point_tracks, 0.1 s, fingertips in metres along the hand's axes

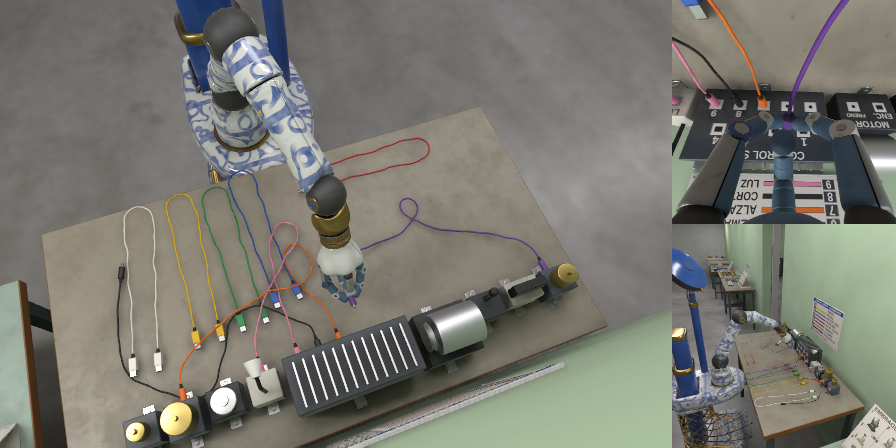R 26 152 998, 17 81 56, 97 -4 -25, 13, tips 0 -7 146, 10 13 142, 17 -11 95. Base. Camera 1086, 2 -40 -92
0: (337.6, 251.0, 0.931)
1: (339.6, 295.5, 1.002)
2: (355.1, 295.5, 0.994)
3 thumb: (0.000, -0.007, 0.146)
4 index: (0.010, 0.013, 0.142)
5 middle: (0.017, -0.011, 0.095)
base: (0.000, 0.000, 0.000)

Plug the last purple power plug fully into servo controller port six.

0: (339.7, 259.8, 0.952)
1: (344.8, 303.3, 1.020)
2: (353.8, 303.5, 1.015)
3 thumb: (0.000, 0.006, 0.138)
4 index: (-0.002, -0.004, 0.132)
5 middle: (0.018, -0.011, 0.096)
